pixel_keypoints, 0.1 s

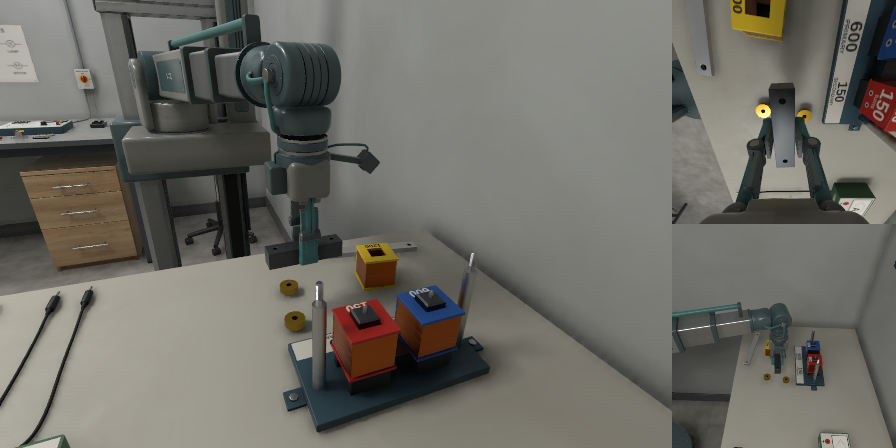R -45 34 506, -2 90 43, 39 40 -83, 25. Camera 349, 2 -91 -42

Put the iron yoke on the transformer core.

R505404368500537363506547399
